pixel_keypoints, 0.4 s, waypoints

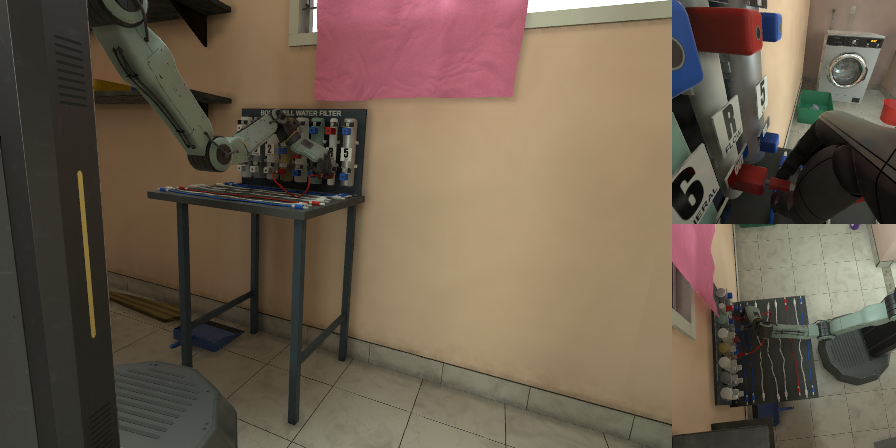R -51 -189 1375, 22 75 62, 86 15 -48, 2, tips 17 42 148, 21 72 151, 8 54 76, -14 52 67. Base. Camera 887, 5 -98 -20

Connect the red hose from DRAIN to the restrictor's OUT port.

R478384487480425491488426488t500497500i499503500m500500500r500500500 B500500500
